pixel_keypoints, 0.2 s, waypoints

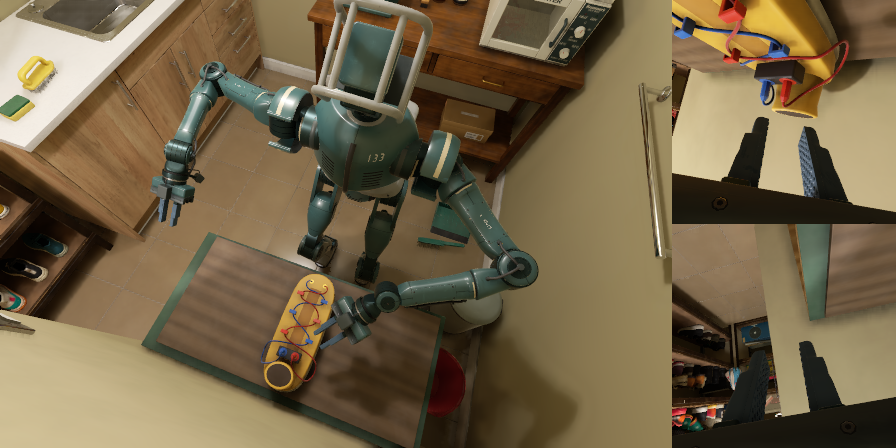R -505 -12 956, -30 91 29, 93 35 -14, 28. L -36 300 834, -78 58 24, 47 79 -38, 28. Base. Camera 1040, 3 -44 -90

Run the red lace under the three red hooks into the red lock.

R339436500 L534620473501669475493643476 B500500500
